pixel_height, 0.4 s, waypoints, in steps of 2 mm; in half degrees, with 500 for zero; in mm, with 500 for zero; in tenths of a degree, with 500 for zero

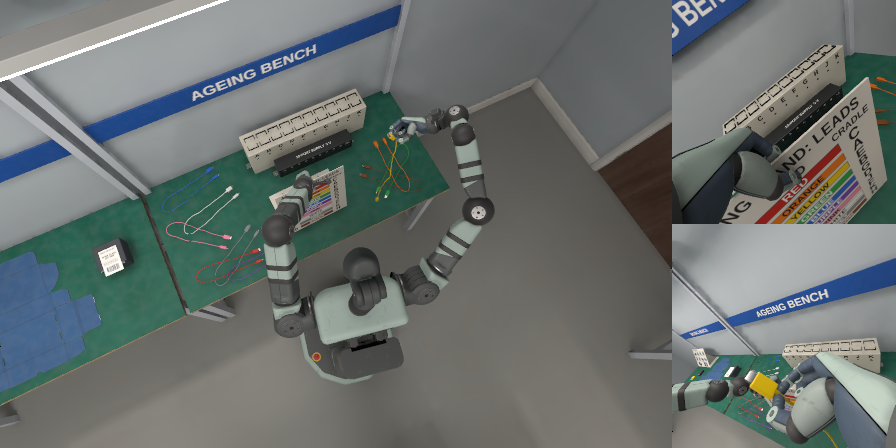R 203 1098 622, -71 31 -63, -52 37 77, 0, tips 14 29 91, 16 43 92, 5 38 53, -8 37 47. L -60 1443 611, 31 95 -3, 42 -17 -89, 0, tips 13 -31 104, 18 -41 105, 4 -42 104, -10 -40 102. Base. Camera 2523, 2 95 30, 100 -2 0

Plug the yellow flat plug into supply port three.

R391139712t502506497i501495497m500500500r500500500 L311185541500500500501t502474487i497517492m500503498r500506497 B500500500
